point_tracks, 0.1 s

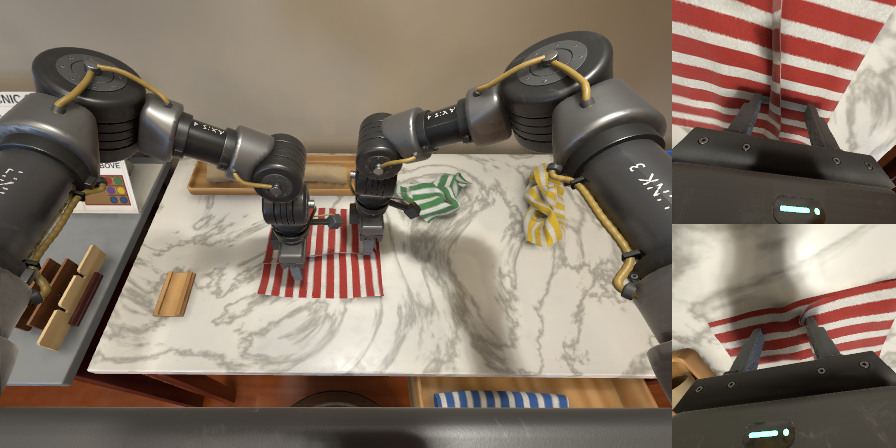R 74 34 737, 0 58 81, -2 81 -58, 60. L -83 86 698, 0 58 81, -1 81 -58, 60. Base. Head 0 54. Camera 1462, 0 -58 -81
0: (370.4, 205.6, 0.640)
1: (365.3, 223.5, 0.760)
2: (366.7, 251.4, 0.714)
10: (292.1, 231.4, 0.600)
11: (296.8, 277.0, 0.674)
12: (299.7, 245.7, 0.721)
base: (0.000, 0.000, 0.000)
head: (0.001, 0.950)

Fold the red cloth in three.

0: (370.4, 204.9, 0.641)
1: (365.3, 222.9, 0.762)
2: (366.6, 250.7, 0.715)
10: (294.7, 232.0, 0.602)
11: (299.2, 277.4, 0.676)
12: (301.9, 246.1, 0.723)
base: (0.000, 0.000, 0.001)
head: (0.004, 0.950)
